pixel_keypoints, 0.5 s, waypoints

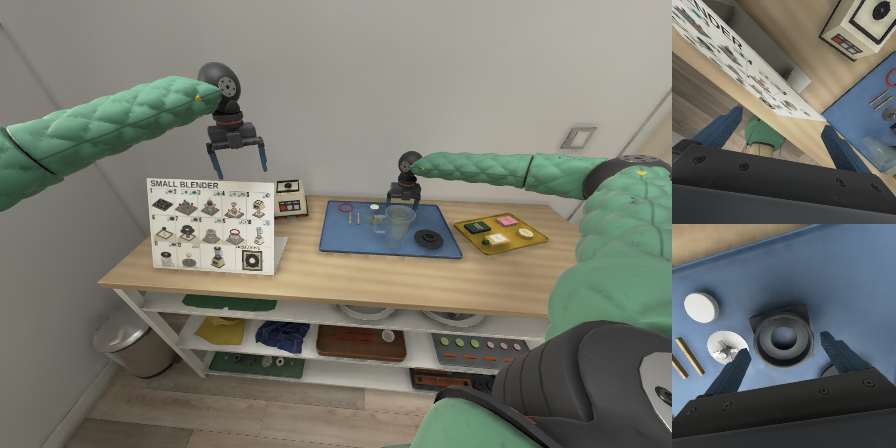R 272 -56 945, 0 79 61, 100 5 -6, 98. L -266 -153 641, 0 79 61, 91 -26 34, 110. Base. Camera 594, 0 -79 -62

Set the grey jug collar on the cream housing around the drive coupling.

R568447512548483511576485512 L395353500 B500500500
